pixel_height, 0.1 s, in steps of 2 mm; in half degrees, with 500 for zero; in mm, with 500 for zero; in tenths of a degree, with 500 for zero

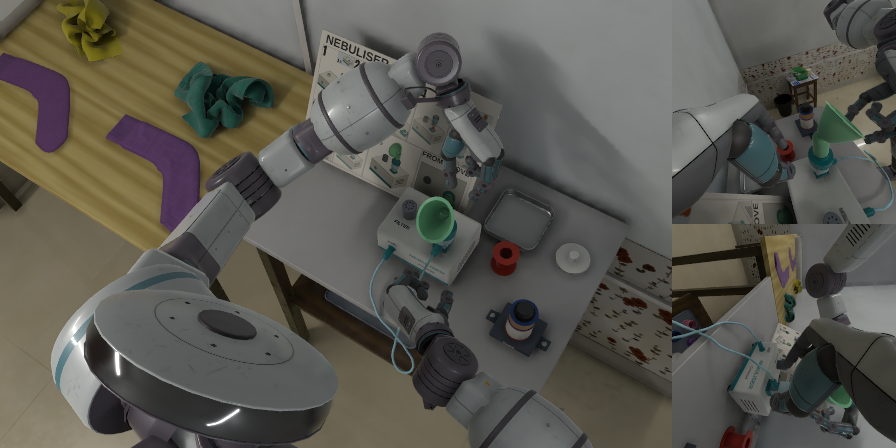R 55 1287 552, 42 60 68, -82 -7 57, 31, tips 21 23 153, 22 93 155, 8 55 93. L 132 1225 734, -18 94 -29, -83 1 56, 14, tips 21 -34 153, 23 -82 155, 8 -54 93. Base. Camera 2220, -8 88 47, 100 9 0

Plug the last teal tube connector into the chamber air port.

done
